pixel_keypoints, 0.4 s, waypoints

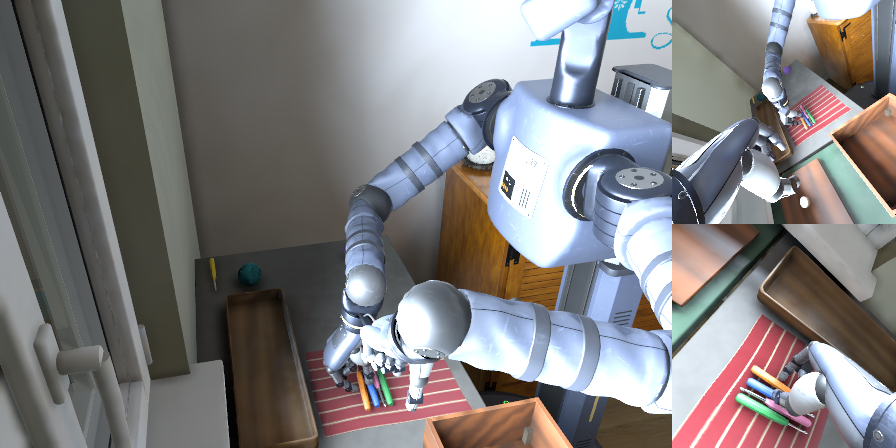R 48 303 1100, 44 73 53, -88 46 11, 6, tips 15 33 124, 16 64 126, 7 45 63, -10 43 56, -22 42 51. L 89 207 748, 1 86 50, 21 49 -84, 28, tips 15 -17 124, 15 -76 125, 6 -44 75, -10 -40 66, -21 -39 60. Base. Camera 842, -1 -86 -50

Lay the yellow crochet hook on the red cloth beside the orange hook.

R495661490532714490515726491t500492500i499506500m500499509r500498508l501497507 L573628500573758497561714502t500501500i500500500m500500500r500500499l500500500 B500500500
